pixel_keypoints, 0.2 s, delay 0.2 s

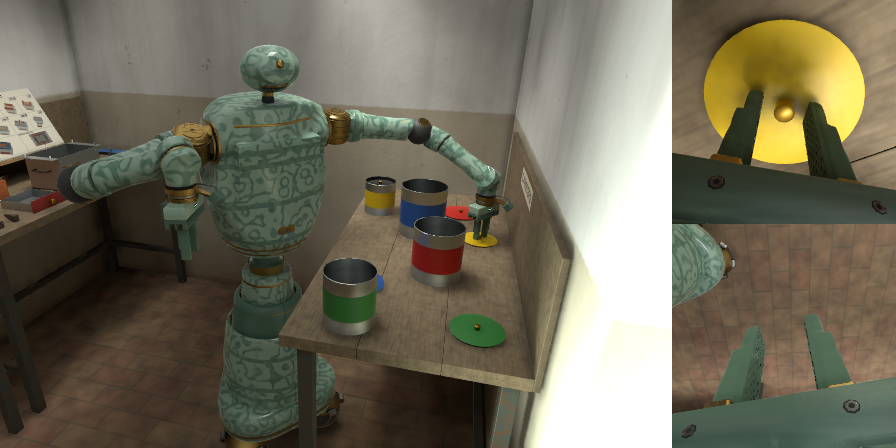R -324 58 1049, -1 92 39, -7 39 -92, 33. L 514 39 1684, -1 92 40, -82 22 -53, 33. Base. Camera 1537, 1 -92 -39

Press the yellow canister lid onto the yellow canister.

R348462500 L647469501640516506644514495 B500500500
